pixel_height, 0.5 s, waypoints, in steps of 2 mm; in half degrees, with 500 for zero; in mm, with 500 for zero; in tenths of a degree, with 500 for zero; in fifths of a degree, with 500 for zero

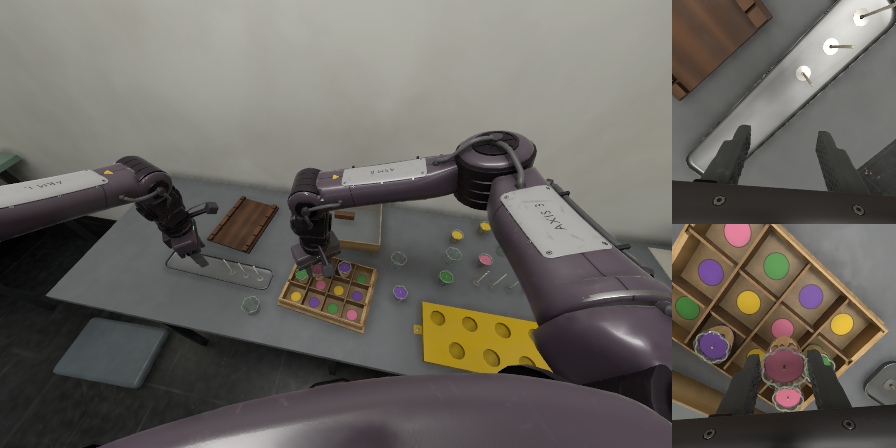R -47 598 313, 0 100 0, -89 0 -45, 40. L -381 594 359, 1 100 0, 45 0 -89, 58. Base. Head -9 52. Camera 1563, 0 79 62, 100 0 0

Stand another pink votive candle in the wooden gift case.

R318270477500500499495 L201253485501500501500 B500500500 E500500
